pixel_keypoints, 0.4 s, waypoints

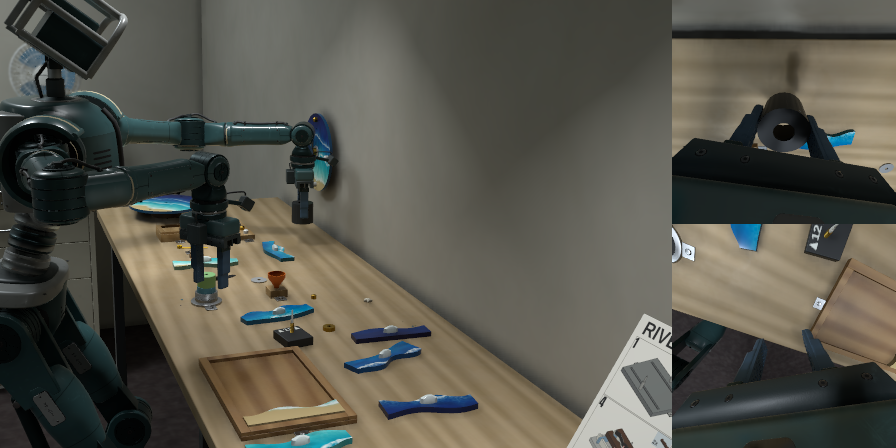R -235 103 1679, -1 97 25, 82 16 -55, 50. L -90 -36 2420, -1 97 25, 14 25 -96, 57. Base. Camera 667, 2 -97 -25

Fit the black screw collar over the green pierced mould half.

R373488500 L441415435446489437437479434 B500500500
